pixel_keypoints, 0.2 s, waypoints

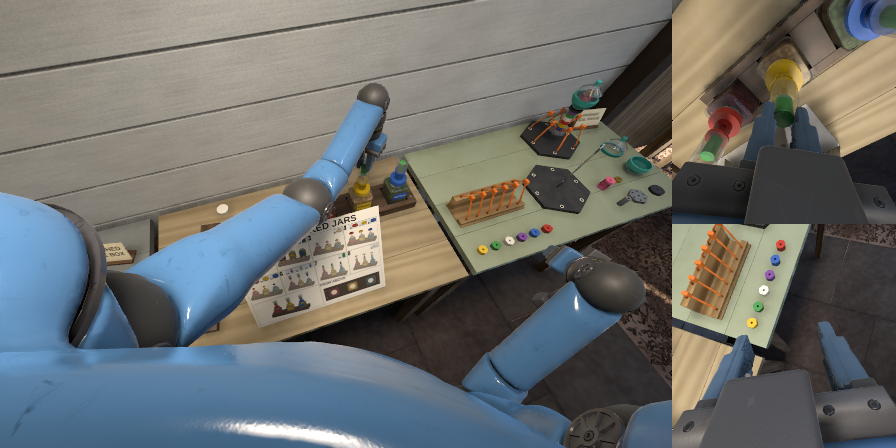R 515 87 611, 46 -4 88, 71 61 -35, 68. L 89 -184 850, 0 51 86, 86 44 -26, 20. Base. Camera 887, 0 -51 -86

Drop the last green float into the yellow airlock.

R746572499708536501750578497 L531369510531416510523411507 B501500500
